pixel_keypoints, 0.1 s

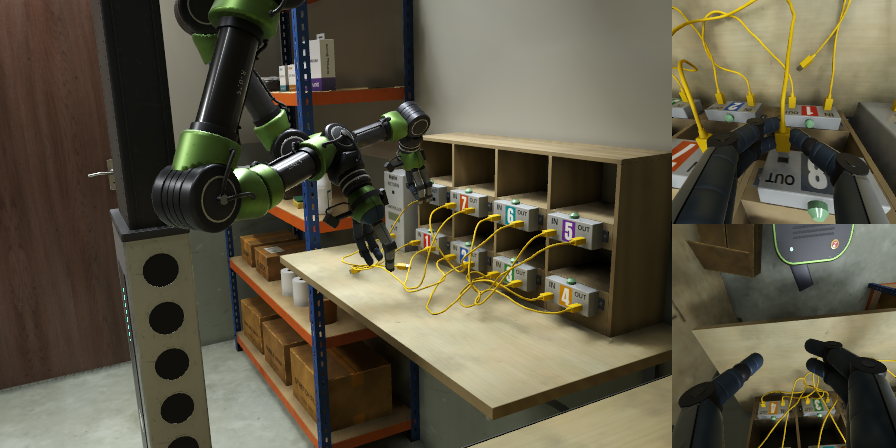R 88 69 1161, 28 90 33, -42 -19 89, 46, tips 0 -31 145, 12 31 147, -12 32 146. L 240 -71 1680, 27 95 18, -32 -9 94, 8, tips 0 13 144, 12 -11 146, -12 -13 146. Base. Camera 1402, -5 -97 -23

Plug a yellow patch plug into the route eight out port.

R527468500553559498535544502t500500500i500501500m500500500 L575400502584461499587460504t500482492i500516493m500517493 B500500500
